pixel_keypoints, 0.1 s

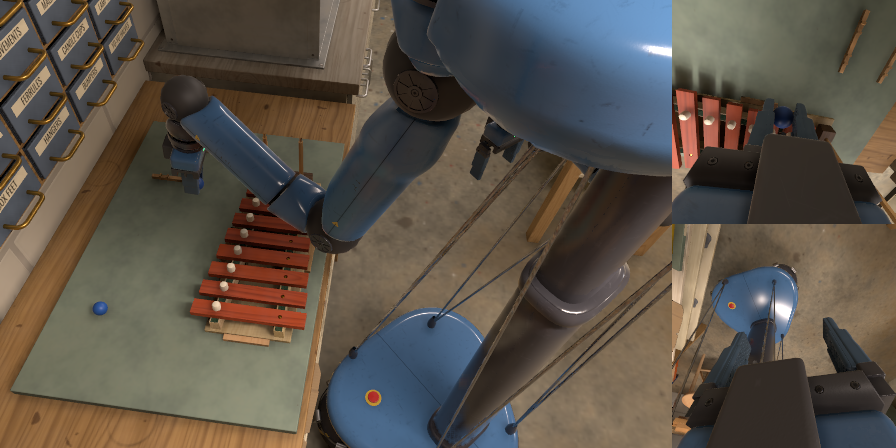R 361 -138 1146, -4 61 79, 83 -42 37, 94. L -284 -85 997, -17 53 83, 6 -84 55, 26. Base. Camera 930, 4 -61 -79

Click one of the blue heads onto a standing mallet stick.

R671349500 L368348510373400505368411520
